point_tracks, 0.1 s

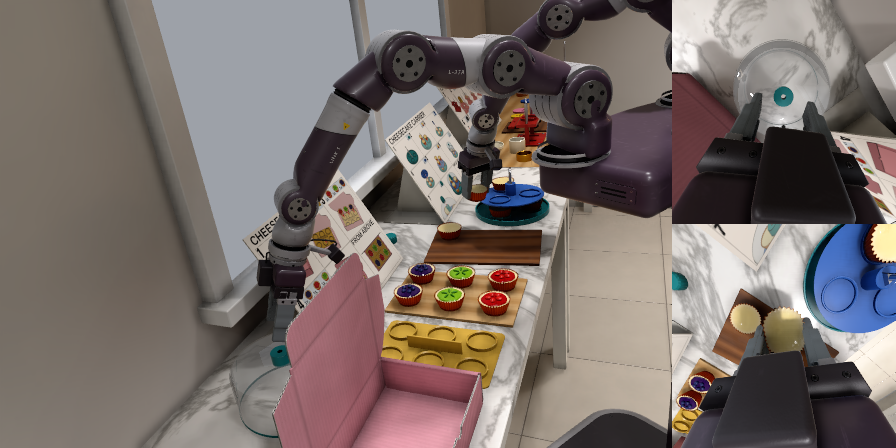R 375 -90 1475, 7 79 61, 91 -30 29, 49. L -101 174 956, -16 94 31, -24 -35 91, 60. Base. Camera 686, -17 -90 -39
0: (478.8, 150.4, 1.402)
1: (463.8, 193.0, 1.465)
2: (485.3, 185.7, 1.485)
10: (286.4, 259.9, 0.919)
11: (273.9, 311.7, 0.993)
12: (280.6, 335.2, 0.920)
base: (0.000, 0.000, 0.000)

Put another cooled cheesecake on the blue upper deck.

0: (481.2, 148.0, 1.415)
1: (467.3, 189.0, 1.486)
2: (490.4, 182.9, 1.495)
10: (286.4, 260.0, 0.919)
11: (273.9, 311.7, 0.993)
12: (280.6, 335.2, 0.920)
